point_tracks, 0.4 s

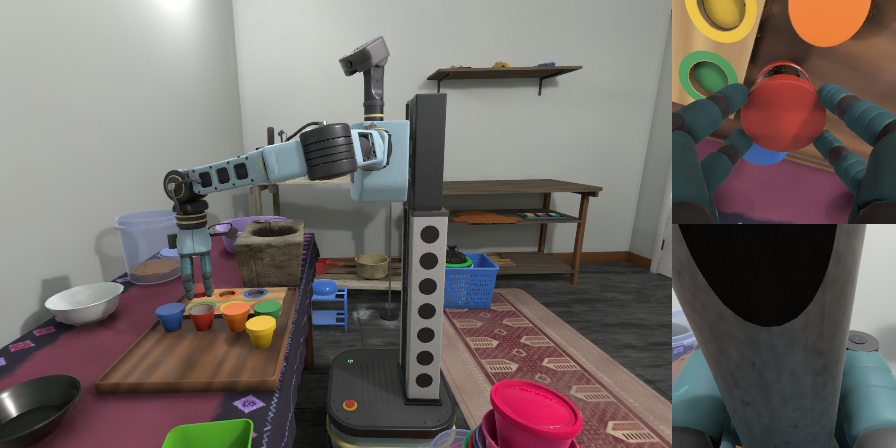R -333 -292 1430, -96 12 -24, -26 -21 94, 0, tips 19 12 115, 19 -17 84, -19 -20 80, -19 10 103. L -297 135 746, 2 97 22, 35 20 -92, 44, tips 19 29 131, 19 -31 131, -19 -30 131, -19 30 131. Base. Camera 1106, -2 -97 -22
0: (283.9, 150.8, 1.458)
1: (255.2, 153.0, 1.420)
2: (255.0, 153.0, 1.439)
3: (0.019, 0.012, 0.115)
4: (0.019, -0.017, 0.084)
5: (-0.019, -0.020, 0.080)
6: (-0.019, 0.010, 0.103)
10: (192.2, 231.8, 0.720)
11: (198.1, 290.9, 0.717)
12: (198.6, 280.1, 0.775)
13: (0.019, 0.029, 0.131)
14: (0.019, -0.031, 0.131)
15: (-0.019, -0.030, 0.131)
16: (-0.019, 0.030, 0.131)
base: (0.000, 0.000, 0.000)

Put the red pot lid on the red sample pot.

0: (283.7, 149.6, 1.456)
1: (255.1, 152.5, 1.418)
2: (254.9, 152.4, 1.437)
3: (0.019, 0.025, 0.104)
4: (0.019, -0.021, 0.085)
5: (-0.019, -0.023, 0.084)
6: (-0.019, 0.018, 0.092)
10: (193.8, 248.8, 0.727)
11: (199.7, 305.9, 0.731)
12: (199.9, 296.8, 0.776)
13: (0.019, 0.021, 0.130)
14: (0.019, -0.017, 0.128)
15: (-0.019, -0.017, 0.129)
16: (-0.019, 0.017, 0.128)
